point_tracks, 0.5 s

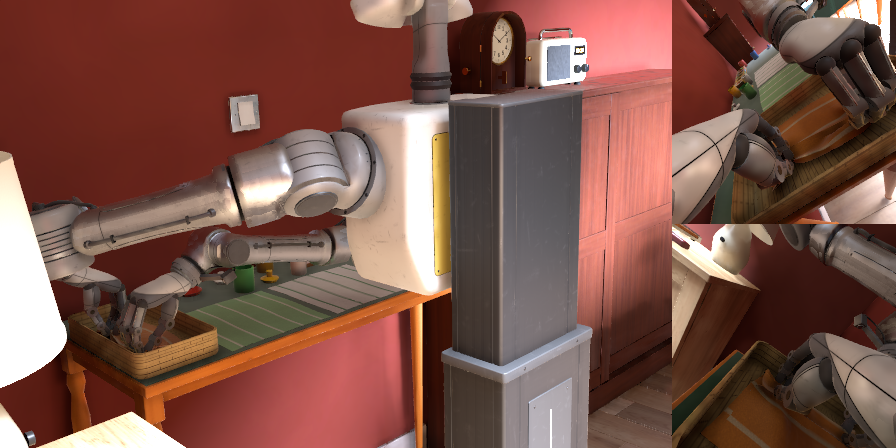R -355 230 1488, -21 98 1, -72 -15 -68, 0, tips 18 46 132, 24 64 134, 6 60 134, -12 63 131. L -452 210 1590, 4 97 24, -74 19 -64, 0, tips 18 -46 132, 25 -63 135, 6 -58 135, -11 -63 133. Base. Camera 596, -4 -97 -24
0: (157.5, 283.6, 1.488)
1: (148.6, 346.9, 1.495)
2: (139.1, 346.4, 1.481)
3: (0.018, 0.046, 0.132)
4: (0.024, 0.064, 0.134)
5: (0.006, 0.060, 0.134)
6: (-0.012, 0.063, 0.131)
10: (100.2, 271.1, 1.560)
11: (102.4, 330.2, 1.583)
12: (111.7, 327.4, 1.596)
13: (0.018, -0.046, 0.132)
14: (0.025, -0.063, 0.135)
15: (0.006, -0.058, 0.135)
16: (-0.011, -0.063, 0.133)
base: (0.000, 0.000, 0.000)

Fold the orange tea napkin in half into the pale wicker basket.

0: (157.5, 283.5, 1.488)
1: (153.1, 347.1, 1.502)
2: (134.5, 346.2, 1.475)
3: (0.016, 0.032, 0.134)
4: (0.025, 0.068, 0.136)
5: (0.006, 0.068, 0.135)
6: (-0.012, 0.067, 0.131)
10: (100.3, 271.1, 1.560)
11: (98.0, 331.5, 1.577)
12: (116.0, 326.1, 1.602)
13: (0.015, -0.033, 0.134)
14: (0.025, -0.068, 0.135)
15: (0.007, -0.068, 0.135)
16: (-0.011, -0.067, 0.131)
